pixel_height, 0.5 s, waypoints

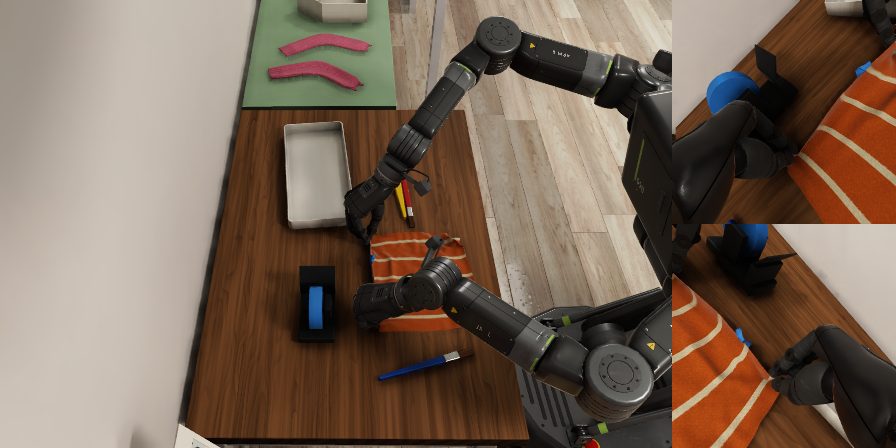R 52 1054 933, 3 100 -8, -93 0 -38, 0, tips 16 42 125, 26 49 125, 6 48 126, -10 43 56, -22 42 51. L 64 1056 719, 3 100 9, 96 0 -29, 0, tips 14 -45 124, 23 -51 126, 3 -46 124, -10 -43 56, -22 -42 51. Base. Camera 1078, -1 74 68, 100 1 0

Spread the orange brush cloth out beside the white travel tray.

R365234024500500500501t499499498i498505500m500507498r500499504l500499503 L375317022t501504499i501495500m503492500r500502506l501501503 B500500500
